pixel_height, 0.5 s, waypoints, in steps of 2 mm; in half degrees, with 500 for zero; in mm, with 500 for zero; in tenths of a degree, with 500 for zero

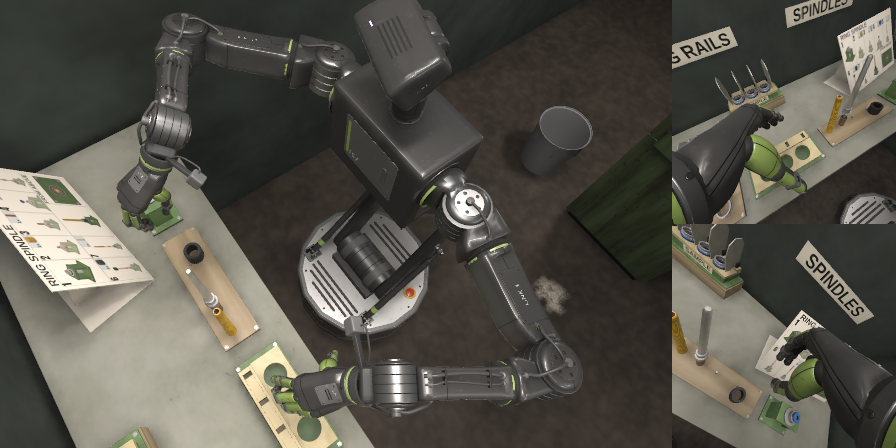R -328 896 408, 0 100 -1, -74 0 -67, 29, tips 15 25 125, 24 69 126, 7 69 125, -10 41 66, -21 39 59. L -15 915 112, -19 90 39, 90 0 44, 96, tips 15 12 123, 21 -106 124, 4 -106 125, -13 -107 122, -28 -104 102. Base. Camera 2005, 4 91 41, 100 -5 0

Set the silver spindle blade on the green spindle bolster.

R170244581500503500498t500501500i500499500m500499500r500500500l500500500 L305368545 B500500500
